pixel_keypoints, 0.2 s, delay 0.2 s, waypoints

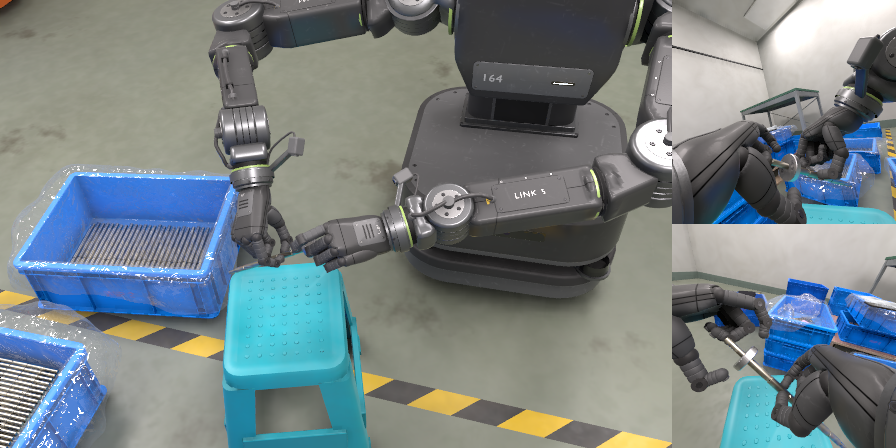R -77 53 949, 50 75 42, -41 64 -65, 0, tips 14 30 90, 16 46 91, 5 37 52, -8 36 47, -18 35 42. L -38 38 907, -70 38 60, 66 4 75, 32, tips 13 -8 92, 13 -70 93, 5 -36 58, -9 -35 50, -18 -33 45. Camera 1061, -5 -73 -68

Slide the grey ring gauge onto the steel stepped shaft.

R403458499451544500445558500t502511495i503488491m500500501r500500500l500500500 L534490500486539502458538498t500501500i500499500m500499505r500501505l501500504
